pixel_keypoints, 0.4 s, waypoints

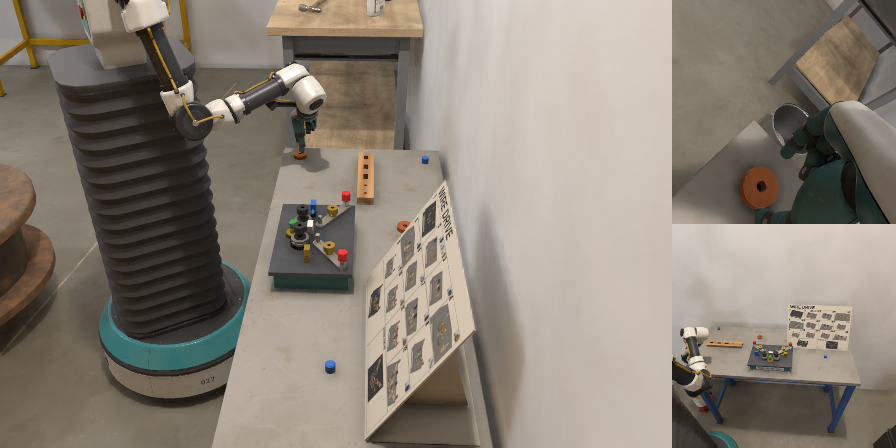R -106 -238 1842, 0 82 57, -21 -56 80, 32, tips 15 14 125, 15 79 126, 6 43 74, -10 40 66, -21 39 60. Base. Camera 1696, 0 -82 -57

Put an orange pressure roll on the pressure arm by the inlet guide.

R462337510465398510462386510t500500500i501500500m500500500l500500500 B500500500
